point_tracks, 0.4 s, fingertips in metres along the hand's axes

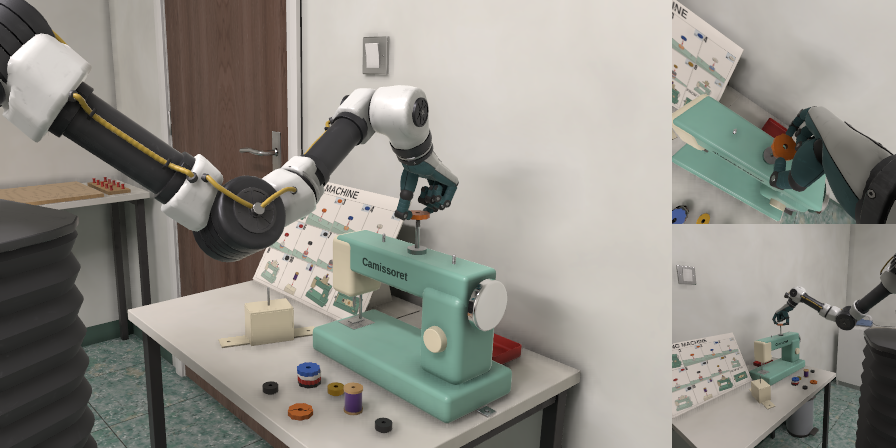R 141 -7 1118, -11 94 33, 72 -15 67, 22, tips 17 21 107, 17 72 107, 6 45 62, -10 43 56, -22 42 51. Base. Camera 559, 1 -97 -24
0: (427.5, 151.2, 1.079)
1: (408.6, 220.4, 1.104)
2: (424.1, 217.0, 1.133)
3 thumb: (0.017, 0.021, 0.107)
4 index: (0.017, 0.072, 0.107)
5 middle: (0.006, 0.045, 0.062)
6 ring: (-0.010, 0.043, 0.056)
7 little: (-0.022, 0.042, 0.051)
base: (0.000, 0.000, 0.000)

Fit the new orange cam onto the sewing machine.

0: (428.1, 154.8, 1.080)
1: (412.1, 223.2, 1.110)
2: (421.9, 221.0, 1.128)
3 thumb: (0.016, 0.029, 0.105)
4 index: (0.018, 0.064, 0.105)
6 ring: (-0.011, 0.044, 0.055)
7 little: (-0.021, 0.041, 0.051)
